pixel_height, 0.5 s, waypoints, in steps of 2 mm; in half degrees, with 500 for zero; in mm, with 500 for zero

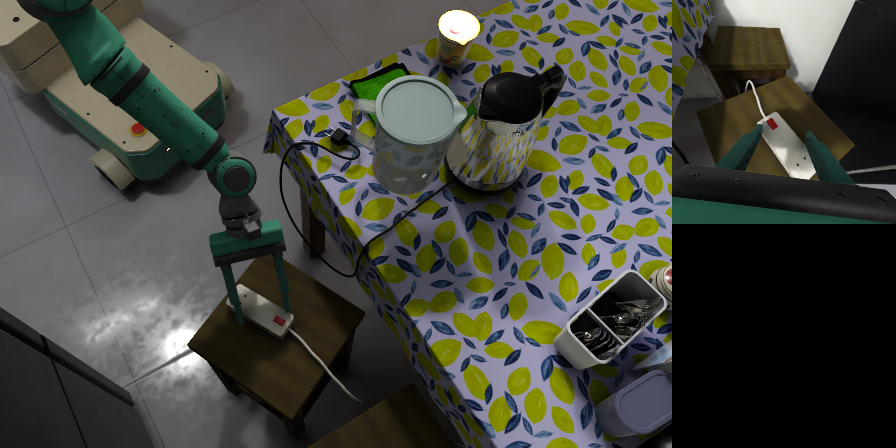R -110 1115 356, 17 73 -66, -97 0 -26, 78. Camera 1622, 2 90 43, 100 -2 0

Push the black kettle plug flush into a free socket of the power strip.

R262303264501501500515
